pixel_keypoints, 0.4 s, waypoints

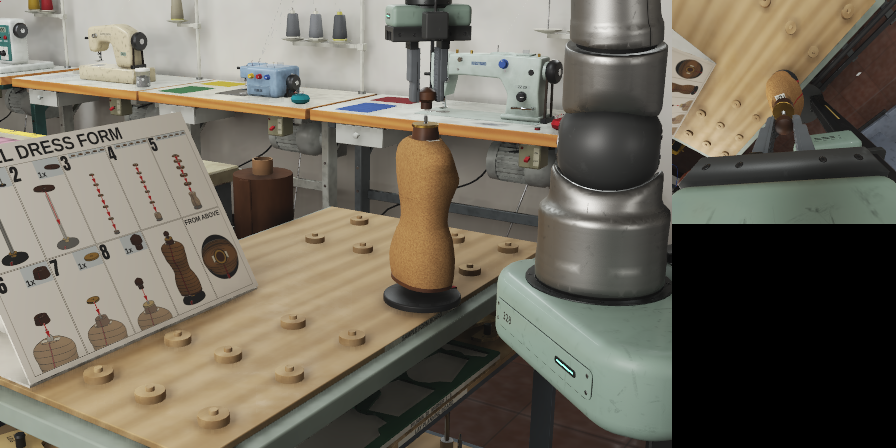R 127 -184 1269, 1 96 28, 98 -6 18, 24. Base. Camera 492, -1 -96 -27

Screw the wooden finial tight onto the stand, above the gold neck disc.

R591184503577314503601313502 B500500500
